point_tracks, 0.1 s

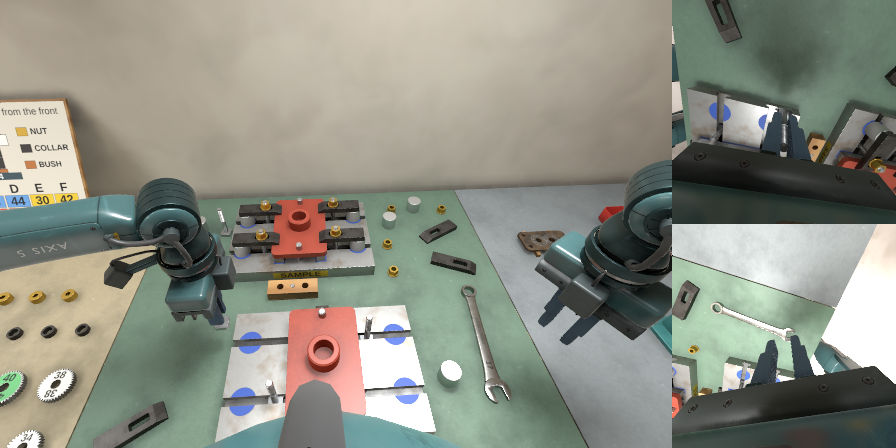R 293 133 431, 0 73 69, 55 58 -61, 20. L -185 138 510, 0 72 69, -10 -69 72, 9. Base. Camera 1406, 0 -72 -69
0: (611.8, 266.4, 0.348)
1: (544.4, 313.3, 0.443)
2: (573.7, 336.5, 0.419)
10: (192.2, 262.5, 0.427)
11: (217.1, 303.7, 0.520)
12: (214.1, 320.2, 0.499)
base: (0.000, 0.000, 0.000)

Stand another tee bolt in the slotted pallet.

0: (611.7, 266.4, 0.348)
1: (544.3, 313.2, 0.443)
2: (573.6, 336.4, 0.419)
10: (192.3, 284.7, 0.432)
11: (216.7, 324.7, 0.521)
12: (214.0, 336.5, 0.507)
